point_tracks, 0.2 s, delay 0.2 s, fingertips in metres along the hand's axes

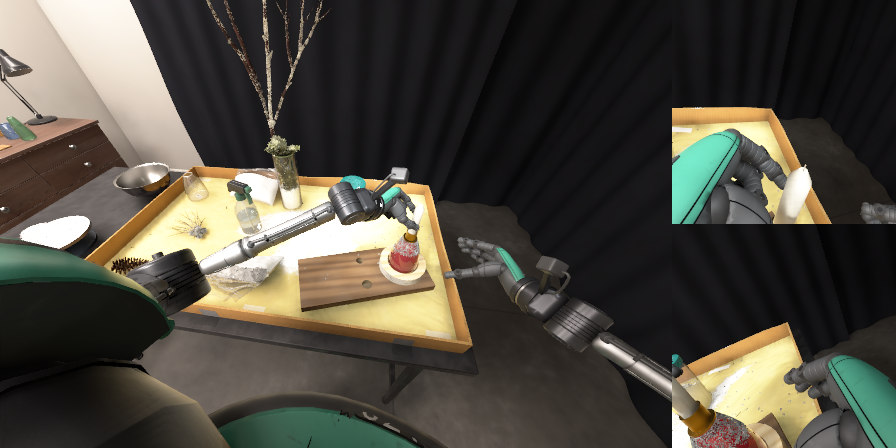R 292 81 540, -70 -1 72, 58 -59 56, 96, tips 15 -13 123, 21 105 124, 4 106 125, -13 107 122, -28 105 102. L 192 -13 548, 75 54 38, -18 72 -67, 21, tips 15 -22 124, 15 -72 125, 7 -44 69, -10 -41 60, -22 -40 55. Base. Head 20 44. Camera 592, 0 -72 -70
0: (520.3, 263.2, 0.454)
1: (449.0, 273.7, 0.508)
2: (462.4, 241.2, 0.573)
3 thumb: (0.015, -0.013, 0.123)
4 index: (0.021, 0.105, 0.124)
5 middle: (0.004, 0.106, 0.125)
6 ring: (-0.013, 0.107, 0.122)
7 little: (-0.028, 0.105, 0.102)
10: (380.7, 188.1, 0.502)
11: (413.9, 223.7, 0.535)
12: (412.9, 212.1, 0.562)
13 thumb: (0.015, -0.022, 0.124)
14 index: (0.015, -0.072, 0.125)
15 middle: (0.007, -0.044, 0.069)
16 ring: (-0.010, -0.041, 0.060)
17 little: (-0.022, -0.040, 0.055)
base: (0.000, 0.000, 0.000)
head: (0.350, 0.769)

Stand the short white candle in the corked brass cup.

0: (524.7, 264.6, 0.451)
1: (452.4, 275.1, 0.504)
2: (465.5, 242.2, 0.569)
3 thumb: (0.016, -0.012, 0.124)
4 index: (0.021, 0.106, 0.124)
10: (377.2, 187.5, 0.503)
11: (410.7, 224.6, 0.532)
12: (409.6, 210.2, 0.566)
13 thumb: (0.015, -0.014, 0.124)
14 index: (0.015, -0.079, 0.125)
15 middle: (0.007, -0.044, 0.073)
16 ring: (-0.010, -0.040, 0.066)
17 little: (-0.022, -0.040, 0.058)
